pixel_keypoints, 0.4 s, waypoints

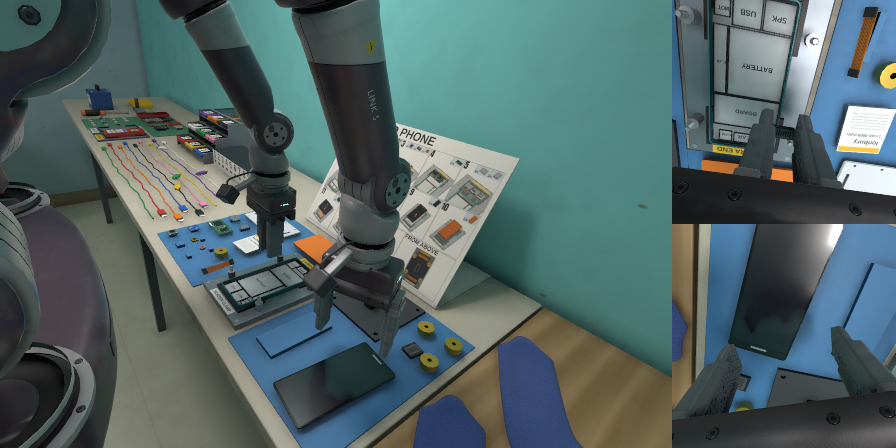R 25 148 502, -8 89 46, -89 -27 37, 86. L -126 43 689, -9 89 46, -62 -41 67, 21. Base. Camera 421, 8 -89 -46

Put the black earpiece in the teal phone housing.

R526549500552680500484636500 L463466506457545502466557508 B500500500
